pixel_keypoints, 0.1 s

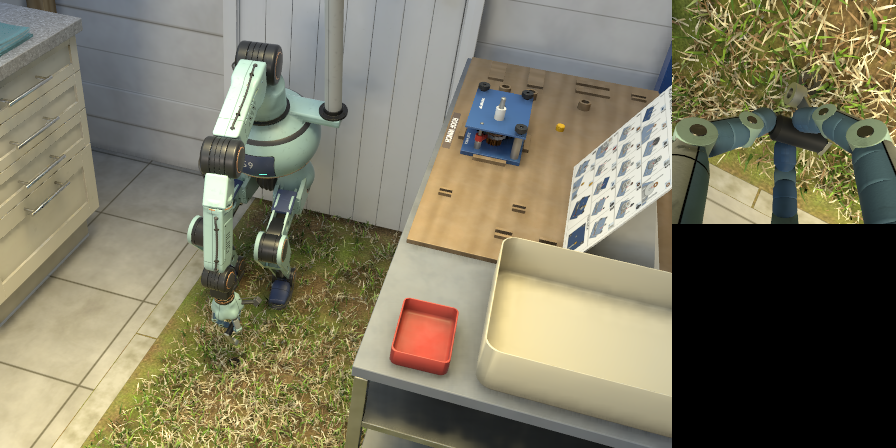R -311 302 2221, 6 62 79, -46 71 -53, 17, tips 0 -15 146, 13 8 146, -15 10 146. Base. Camera 1755, 8 -80 -59

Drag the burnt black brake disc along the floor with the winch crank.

R388609490397634489394643493t500509496i471494482m530490480 B500500500
